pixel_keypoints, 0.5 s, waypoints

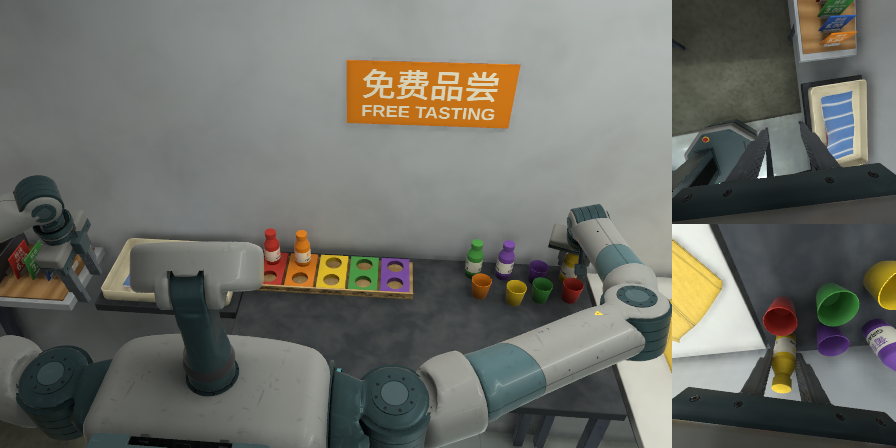R 588 96 1481, 22 38 90, -91 -26 34, 39. L -523 126 1259, 3 65 76, 9 -76 65, 59. Base. Camera 1076, -1 -77 -63

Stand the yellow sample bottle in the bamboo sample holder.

R744514483748545485726536484 L233534500
